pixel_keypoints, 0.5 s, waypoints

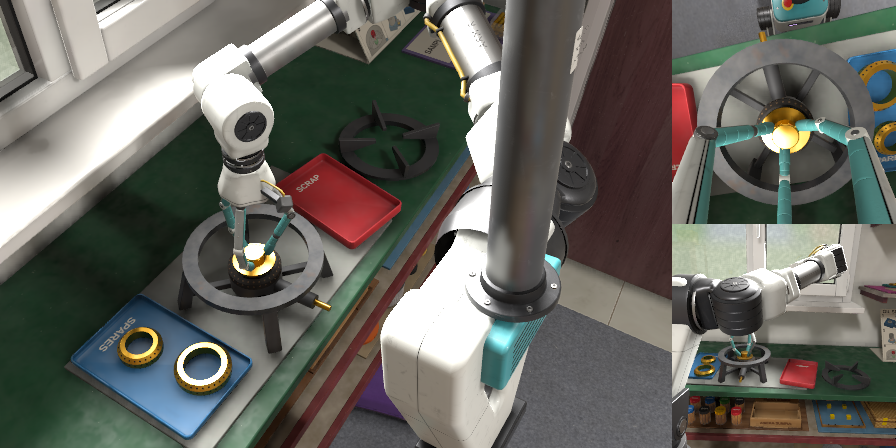R -136 48 1138, -2 68 73, -95 21 -22, 32, tips 0 -21 198, 21 12 200, -18 12 200. Base. Camera 966, 2 -68 -73

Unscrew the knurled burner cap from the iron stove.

R412463497434547486402531510t500496500i504503500m497502500 B500500500
